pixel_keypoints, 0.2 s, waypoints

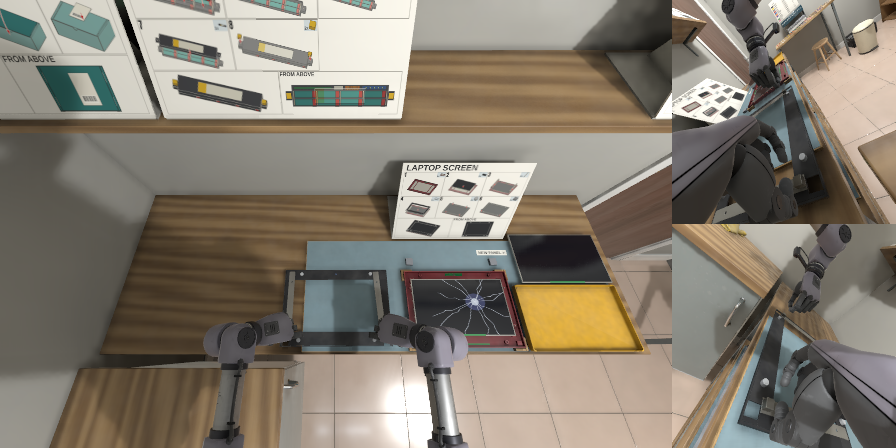R 149 338 798, -5 33 94, -97 -23 3, 10, tips 16 29 108, 22 64 110, 5 43 74, -11 40 66, -27 38 59. L -151 338 797, 5 38 92, -97 23 -4, 9, tips 15 -29 108, 22 -64 109, 5 -43 74, -11 -40 66, -27 -38 59. Base. Head 0 64. Camera 917, 0 -43 -90

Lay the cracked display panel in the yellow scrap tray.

R557658503553657502541652503t500497500i501503500m500501499r500500499l500500499 L440650500445654499456650500t500504500i500496500m500499499r500500499l500500500 B500500500 E502500
